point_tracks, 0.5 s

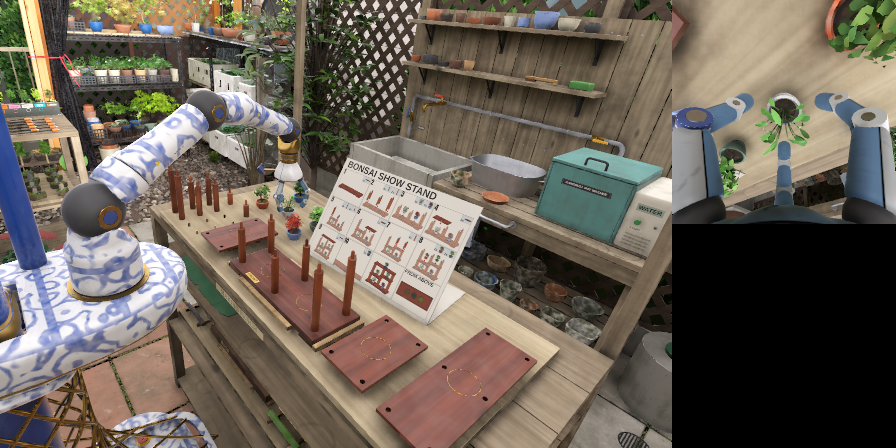R -162 -71 1354, -6 89 45, 46 -38 80, 78, tips 0 -47 146, 41 24 147, -40 24 146. Base. Camera 640, 8 -89 -46
0: (287.5, 168.5, 1.300)
1: (279.0, 207.1, 1.315)
2: (295.0, 197.4, 1.394)
3: (0.000, -0.047, 0.146)
4: (0.041, 0.024, 0.147)
5: (-0.040, 0.024, 0.146)
base: (0.000, 0.000, 0.000)

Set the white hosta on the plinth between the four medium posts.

0: (287.2, 176.3, 1.313)
1: (282.0, 212.5, 1.343)
2: (291.8, 206.2, 1.392)
3: (0.000, -0.029, 0.147)
4: (0.026, 0.015, 0.147)
5: (-0.027, 0.015, 0.146)
